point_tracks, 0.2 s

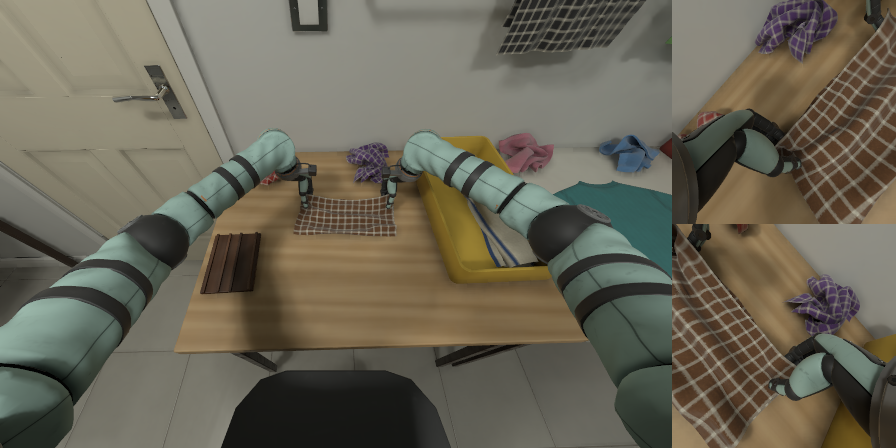R 145 -58 693, -7 86 51, -18 -52 84, 7, tips 13 29 104, 18 49 105, 3 49 105. L -82 -63 695, 10 86 51, -19 52 -83, 14, tips 13 -26 105, 17 -49 105, 4 -55 106. Base. Head 0 46. Camera 550, 0 -59 -81
0: (394.4, 160.6, 0.631)
1: (387.8, 204.6, 0.681)
2: (384.4, 200.3, 0.704)
3: (0.013, 0.029, 0.104)
4: (0.018, 0.049, 0.105)
5: (0.003, 0.049, 0.105)
10: (298.8, 159.3, 0.634)
11: (304.6, 203.6, 0.681)
12: (308.0, 198.4, 0.709)
13: (0.013, -0.026, 0.105)
14: (0.017, -0.049, 0.105)
15: (0.004, -0.055, 0.106)
base: (0.000, 0.000, 0.000)
head: (-0.001, 0.799)

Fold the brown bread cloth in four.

0: (394.5, 160.5, 0.631)
1: (388.2, 204.9, 0.679)
2: (384.1, 199.8, 0.706)
3: (0.013, 0.026, 0.104)
4: (0.018, 0.053, 0.105)
5: (0.003, 0.053, 0.105)
10: (298.6, 159.0, 0.635)
11: (304.3, 203.4, 0.681)
12: (307.8, 198.0, 0.710)
13: (0.013, -0.025, 0.104)
14: (0.017, -0.053, 0.105)
15: (0.003, -0.053, 0.106)
